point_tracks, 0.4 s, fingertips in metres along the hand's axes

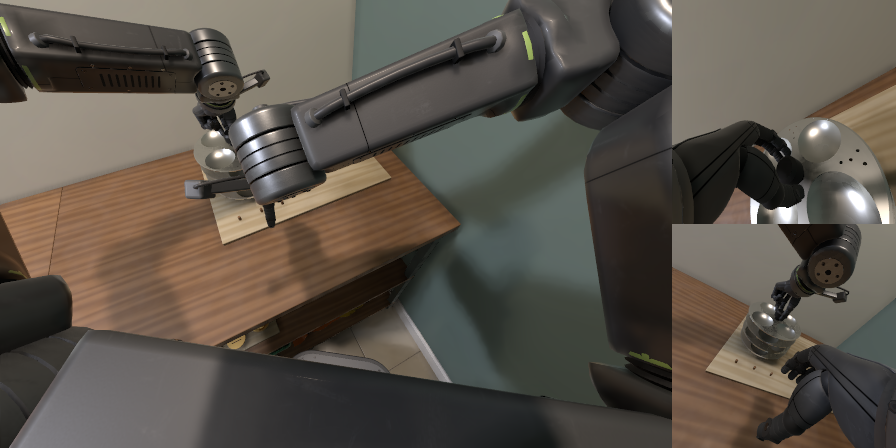R -111 -36 405, -17 57 80, -19 -82 54, 64, tips 12 1 105, 18 77 105, 3 77 105, -11 78 102, -23 77 91. L -240 -203 550, 0 55 84, 71 59 -39, 37, tips 13 -14 104, 20 -63 105, 5 -64 105, -9 -34 55, -18 -33 50. Base. Camera 501, 0 -55 -83
0: (264.8, 141.0, 0.309)
1: (270.2, 221.8, 0.382)
2: (268.2, 183.3, 0.427)
3 thumb: (0.012, 0.001, 0.105)
4 index: (0.018, 0.077, 0.105)
5 middle: (0.003, 0.077, 0.105)
6 ring: (-0.011, 0.078, 0.102)
7 little: (-0.023, 0.077, 0.091)
10: (205.8, 78.5, 0.449)
11: (236.4, 139.4, 0.539)
12: (223.1, 128.3, 0.561)
13 thumb: (0.013, -0.014, 0.104)
14 index: (0.020, -0.063, 0.105)
15 middle: (0.005, -0.064, 0.105)
16 ring: (-0.009, -0.034, 0.055)
17 little: (-0.018, -0.033, 0.050)
base: (0.000, 0.000, 0.000)

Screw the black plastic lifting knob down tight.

0: (264.2, 141.2, 0.309)
1: (269.8, 222.2, 0.382)
2: (267.8, 183.3, 0.428)
5 middle: (0.003, 0.078, 0.105)
6 ring: (-0.010, 0.078, 0.102)
7 little: (-0.023, 0.079, 0.090)
10: (205.6, 78.6, 0.450)
11: (235.4, 138.9, 0.540)
12: (223.2, 129.1, 0.559)
13 thumb: (0.013, -0.019, 0.104)
14 index: (0.020, -0.058, 0.105)
15 middle: (0.005, -0.059, 0.105)
16 ring: (-0.009, -0.034, 0.054)
17 little: (-0.018, -0.033, 0.049)
